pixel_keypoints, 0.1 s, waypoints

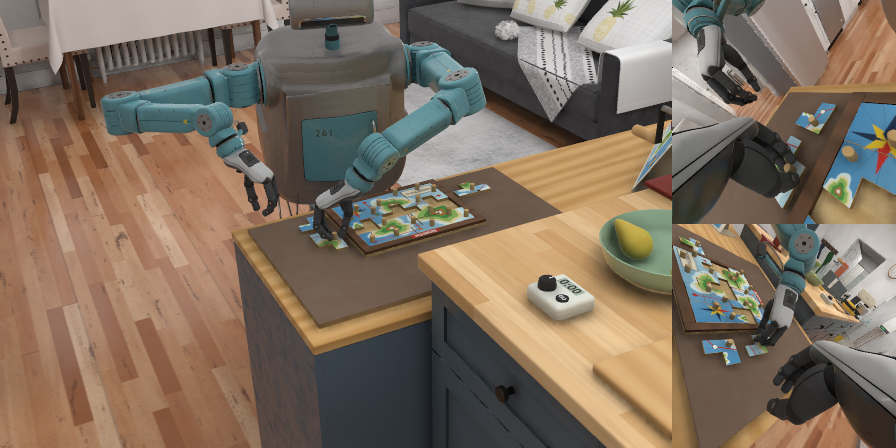R -166 -38 1912, 7 88 47, 78 25 -57, 18, tips 15 30 124, 24 63 125, 6 63 125. L -2 20 1923, 6 88 48, 100 -6 -1, 10, tips 15 -34 124, 24 -59 125, 6 -59 125. Base. Camera 968, -6 -88 -48

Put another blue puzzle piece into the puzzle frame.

R421399500419469501433476499t500499500i500500500m500500500 L496441500503511500493512500t500496500i500506500m500505500 B500500500
